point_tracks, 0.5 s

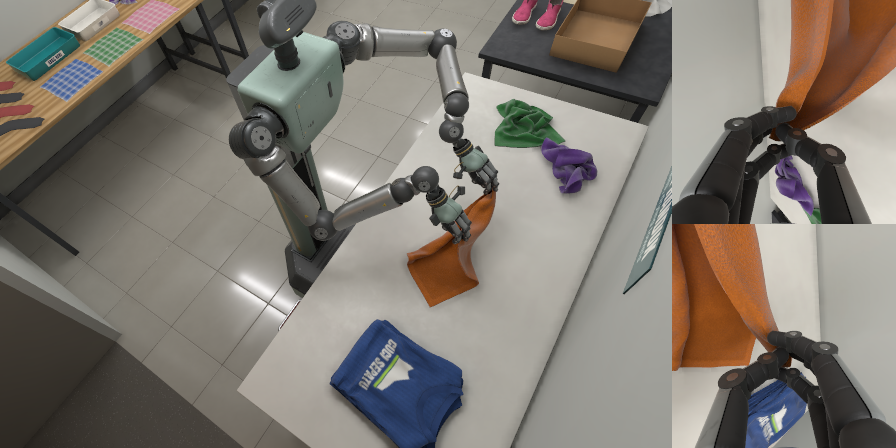R 388 37 1356, 56 71 42, 51 10 -85, 0, tips 0 -4 142, 23 -8 141, 0 13 148, -23 -10 141. L 510 -123 1451, 62 74 27, -42 3 91, 0, tips 0 0 142, 23 3 142, 0 -17 151, -23 10 140. Base. Camera 2266, -14 -52 -84
0: (442.4, 206.9, 1.305)
1: (457.7, 234.6, 1.364)
2: (462.6, 235.5, 1.347)
3: (0.000, -0.004, 0.142)
4: (0.023, -0.008, 0.141)
5: (0.000, 0.013, 0.148)
6: (-0.023, -0.010, 0.141)
10: (469.3, 157.7, 1.419)
11: (486.5, 186.2, 1.460)
12: (490.9, 185.5, 1.442)
13: (0.000, 0.000, 0.142)
14: (0.023, 0.003, 0.142)
15: (0.000, -0.017, 0.151)
16: (-0.023, 0.010, 0.140)
base: (0.000, 0.000, 0.000)

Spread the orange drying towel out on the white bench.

0: (454.8, 205.4, 1.229)
1: (475.4, 235.1, 1.274)
2: (480.5, 235.2, 1.257)
3: (0.000, 0.012, 0.132)
5: (0.000, -0.005, 0.140)
6: (-0.023, -0.011, 0.140)
10: (483.4, 152.3, 1.334)
11: (504.6, 182.0, 1.365)
12: (509.3, 180.7, 1.347)
13: (0.000, -0.015, 0.132)
14: (0.023, 0.003, 0.141)
15: (0.000, 0.009, 0.140)
